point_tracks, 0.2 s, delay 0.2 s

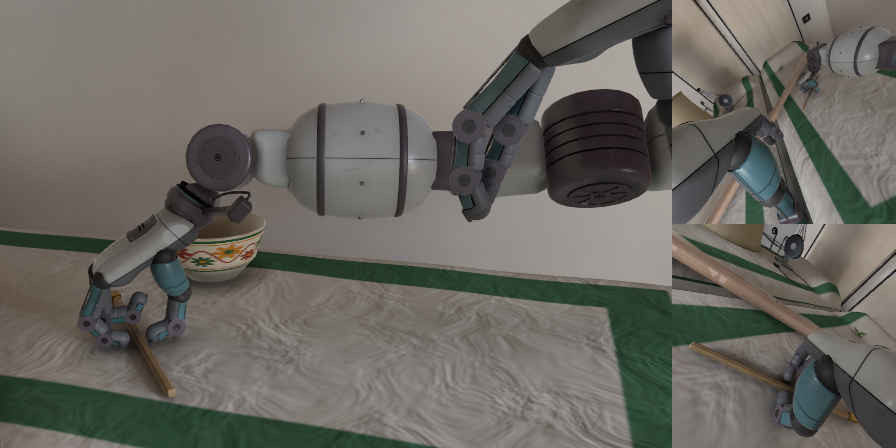R -244 147 881, -2 96 29, -94 8 -32, 7, tips 24 39 133, 26 78 135, 9 54 93. L 168 -19 475, 0 96 27, 96 7 -28, 119, tips 22 14 152, 30 -130 154, 6 -130 154. Camera 375, 0 -96 -27
0: (131.3, 250.2, 0.846)
1: (148.7, 340.5, 0.885)
2: (126.3, 343.4, 0.877)
3: (0.024, 0.039, 0.133)
4: (0.026, 0.078, 0.135)
5: (0.009, 0.054, 0.093)
10: (605.2, 5.9, 0.443)
11: (702.0, 200.7, 0.456)
12: (481.6, 187.5, 0.495)
13: (0.022, 0.014, 0.152)
14: (0.030, -0.130, 0.154)
15: (0.006, -0.130, 0.154)

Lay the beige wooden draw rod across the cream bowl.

0: (131.8, 252.9, 0.847)
1: (147.6, 343.1, 0.886)
2: (129.3, 345.6, 0.879)
3: (0.024, 0.042, 0.133)
4: (0.026, 0.072, 0.136)
5: (0.009, 0.054, 0.092)
10: (604.2, 6.4, 0.444)
11: (701.1, 201.0, 0.457)
12: (480.9, 187.9, 0.495)
